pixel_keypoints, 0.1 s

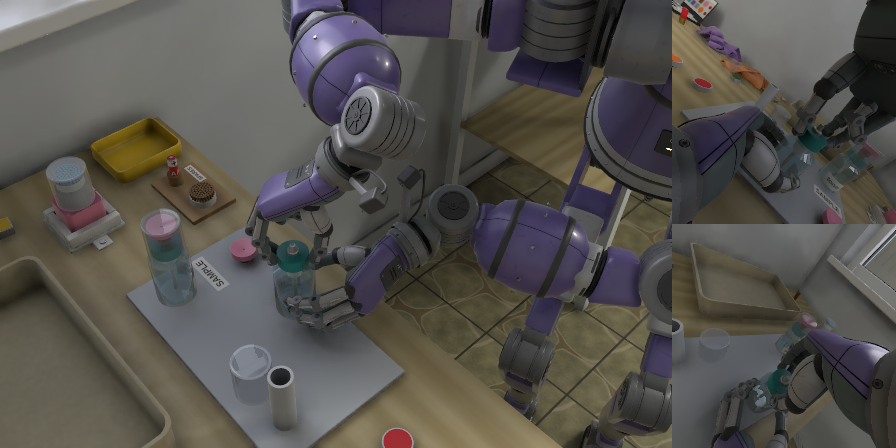R -54 36 901, 1 71 70, -99 -7 9, 36, tips 15 21 124, 24 71 125, 6 72 125, -10 43 55. L -48 80 942, -94 14 31, 12 -70 70, 47, tips 15 -14 124, 21 -75 125, 4 -76 125, -13 -73 122. Base. Camera 769, 0 -71 -70

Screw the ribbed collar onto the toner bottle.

R451434501481542503431543498t500495500i500506500m500506500r500499503 L551574500466568495459614506t503464491i500520495m500512497r500505499 B500500500
